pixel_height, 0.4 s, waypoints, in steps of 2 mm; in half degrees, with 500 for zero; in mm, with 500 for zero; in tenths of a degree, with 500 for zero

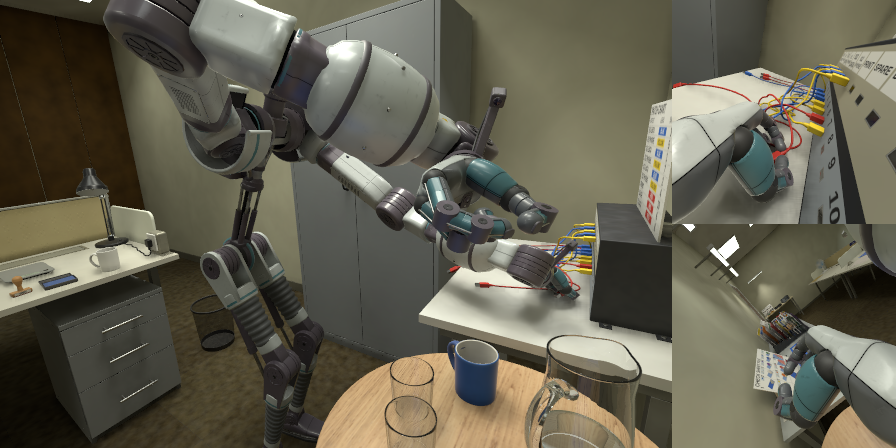R 164 94 288, 34 34 -88, -93 0 -36, 7, tips 24 39 133, 26 78 135, 9 54 93. L 629 461 861, 73 68 -3, -3 -1 -100, 0, tips 25 -45 131, 29 -72 134, 9 -54 80. Base. Camera 1251, -2 24 97, 100 7 0

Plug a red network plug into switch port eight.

R522233579500500500501t500500500i500500500m500500499 L550292396500503500500t502483492i501517491m500498499 B500500500
